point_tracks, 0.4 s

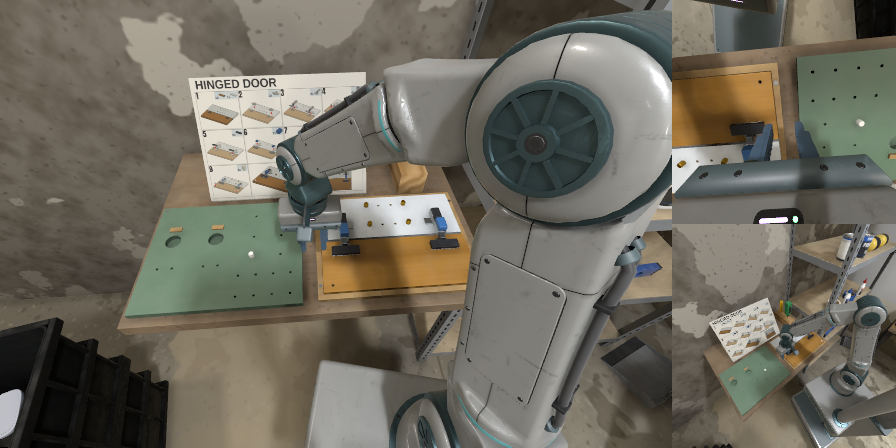R -47 42 639, 0 64 77, -100 6 -5, 30. Base. Camera 587, 0 -64 -77
0: (308.6, 203.4, 0.546)
1: (324.6, 242.2, 0.640)
2: (300.4, 243.8, 0.637)
base: (0.000, 0.000, 0.000)

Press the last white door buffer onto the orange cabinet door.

0: (252.4, 200.8, 0.557)
1: (275.9, 239.3, 0.651)
2: (251.9, 240.7, 0.649)
